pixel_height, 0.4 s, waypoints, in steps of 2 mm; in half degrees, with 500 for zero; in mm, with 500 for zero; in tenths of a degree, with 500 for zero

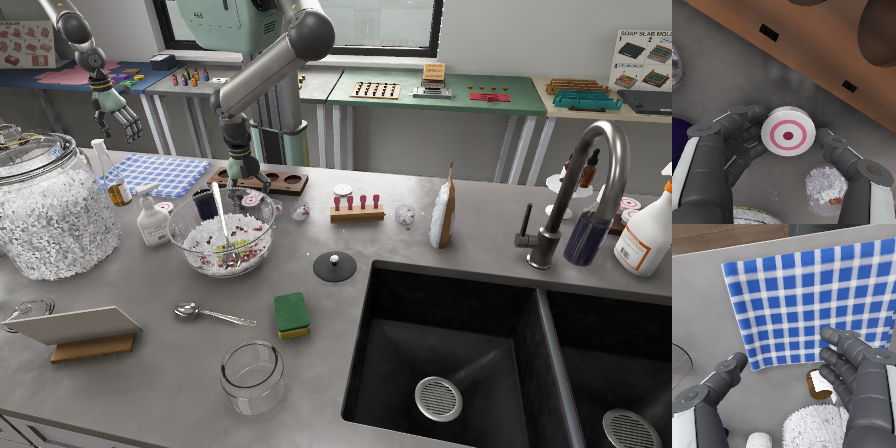R -707 540 1183, 0 100 0, 97 0 -26, 78, tips 0 -50 145, 23 46 147, 0 46 147, -23 47 147. L -277 669 989, 1 100 -1, 97 -1 23, 58, tips 0 43 145, 23 -26 147, 0 -33 147, -23 -26 147. Base. Camera 1597, -2 62 79, 100 3 0

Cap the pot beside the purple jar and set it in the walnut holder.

R119133529500500500501t500500500i500500500m500500500r500500500 L249198464500500500499t500499500i500507500m500500500r500501500 B500500500
